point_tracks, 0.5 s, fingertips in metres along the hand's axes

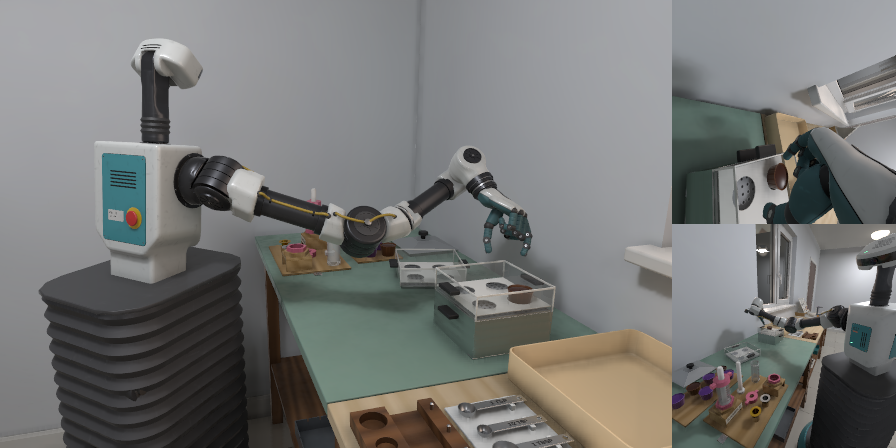R 386 57 1129, -13 98 -13, 86 5 -51, 41, tips 15 8 124, 15 85 125, 6 44 74, -10 40 66, -21 39 59. Base. Camera 521, -1 -97 -25
0: (509.8, 196.3, 1.144)
1: (491.5, 246.9, 1.145)
2: (519.3, 248.9, 1.114)
3 thumb: (0.015, 0.008, 0.124)
4 index: (0.015, 0.085, 0.125)
5 middle: (0.006, 0.044, 0.074)
6 ring: (-0.010, 0.040, 0.066)
7 little: (-0.021, 0.039, 0.059)
base: (0.000, 0.000, 0.000)

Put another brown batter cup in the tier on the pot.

0: (480.6, 188.6, 1.261)
1: (466.7, 235.3, 1.256)
2: (492.0, 236.4, 1.245)
6 ring: (-0.010, 0.041, 0.066)
